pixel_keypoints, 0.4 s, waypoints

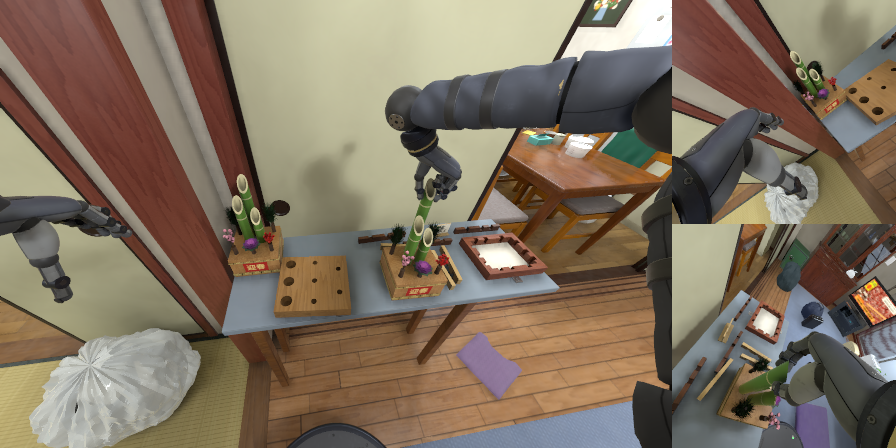R 227 -71 545, -1 74 67, 100 0 2, 20, tips 15 28 124, 24 63 125, 6 63 125, -11 43 56, -22 42 51. L -363 52 338, -1 74 67, 5 67 -74, 96, tips 15 12 123, 21 -106 124, 4 -106 125, -13 -107 122, -28 -104 102. Camera 600, 1 -74 -67

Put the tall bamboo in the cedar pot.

R606391515585460513594460513t502518495i499490497m500491496r500500500l500500500 L187450500
